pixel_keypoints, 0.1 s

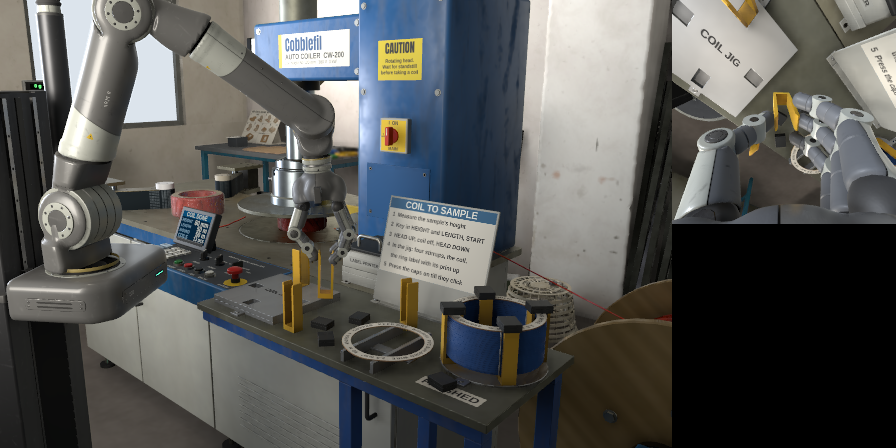R -25 58 1286, 8 96 26, 100 -7 -4, 28, tips 0 -24 175, 30 20 176, 0 28 178, -30 20 176. Base. Camera 496, -1 -97 -23

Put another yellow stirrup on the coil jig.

R465459496462540499478537505t500505499i500499500m500491498r500499500 B500500500
